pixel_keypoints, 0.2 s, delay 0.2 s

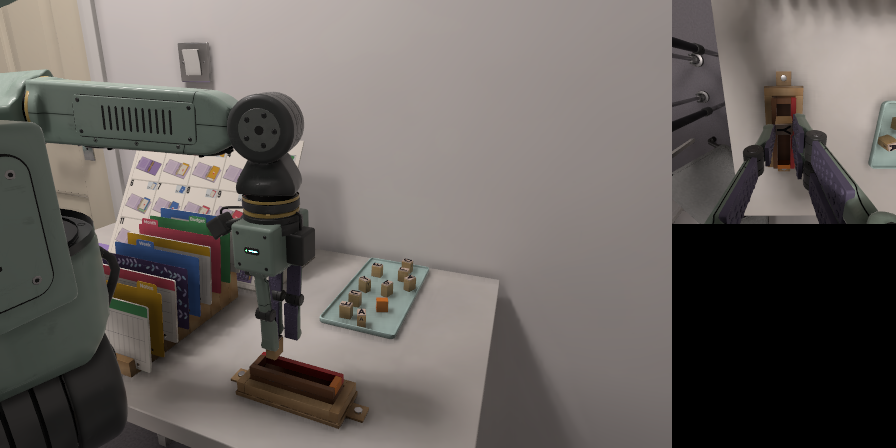R -73 130 527, -1 94 33, 40 -30 87, 20. Base. Camera 387, 0 -94 -33

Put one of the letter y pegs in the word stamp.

R435524505432670508446647501 B500500500
